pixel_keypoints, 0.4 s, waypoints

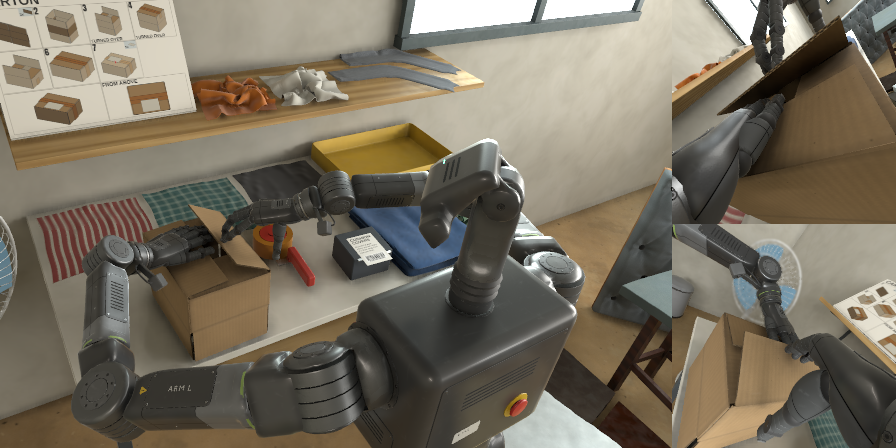R -182 48 1218, -48 72 51, -88 -35 -33, 96, tips 15 -12 123, 21 107 124, 4 106 125, -12 107 122, -28 104 102. L -330 106 1248, 12 56 82, -56 72 -41, 30, tips 55 -104 74, 27 -144 97, 4 -153 102, -17 -145 98, -40 -123 85. Base. Camera 1805, 10 -80 -60

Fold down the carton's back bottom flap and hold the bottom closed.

R438472502439546502390520501t500500500i502497501m500500500r500500500l500500500 L325530494339583495352562493t501500500i501500500m500500501r500500500l499502503 B500500500
